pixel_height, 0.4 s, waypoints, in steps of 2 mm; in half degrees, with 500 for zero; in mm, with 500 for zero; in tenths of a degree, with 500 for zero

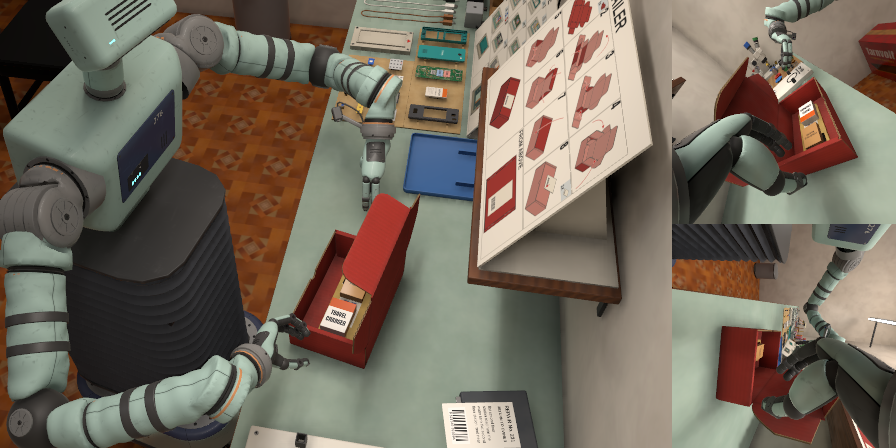R -61 999 580, 71 68 20, -12 -15 98, 33, tips 12 17 105, 17 63 106, 3 63 106. L 56 994 902, -4 99 -12, -1 12 99, 33, tips 13 -16 105, 18 -62 106, 3 -62 105. Base. Camera 1935, 0 76 64, 100 1 0

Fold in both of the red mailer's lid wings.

R308347473500488490501t500500500i500500500m500500500 L379182479495551505499t500500500i500501500m500501500 B500500500
